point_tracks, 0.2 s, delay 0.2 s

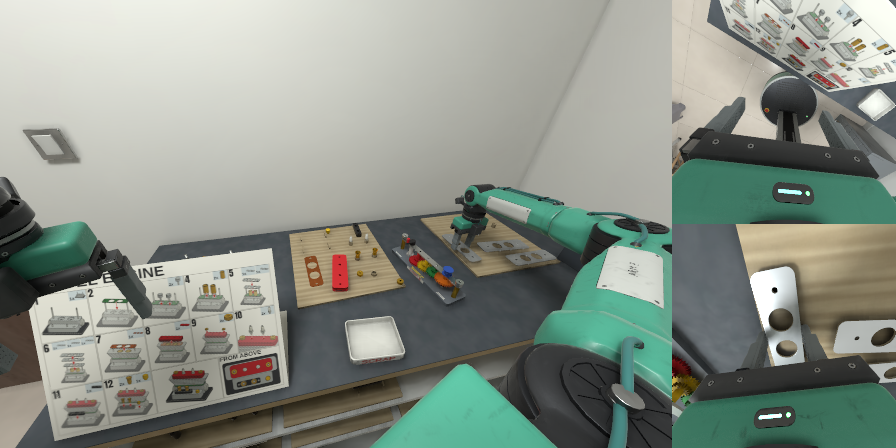R 474 80 850, 0 84 55, 97 -14 22, 49. L -295 122 257, 0 84 55, 85 -29 45, 110. Base. Head -32 33. Camera 560, 0 -84 -55
0: (470.5, 217.1, 0.784)
1: (452.2, 245.5, 0.842)
2: (467.6, 242.6, 0.857)
10: (-10.8, 248.1, 0.191)
11: (146.8, 303.9, 0.286)
12: (-9.5, 361.4, 0.228)
base: (0.000, 0.000, 0.000)
head: (-0.560, 0.576)

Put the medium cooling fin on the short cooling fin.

0: (474.6, 202.0, 0.749)
1: (456.4, 232.6, 0.808)
2: (470.1, 230.2, 0.821)
10: (-11.5, 248.1, 0.191)
11: (146.6, 303.9, 0.285)
12: (-9.9, 361.6, 0.227)
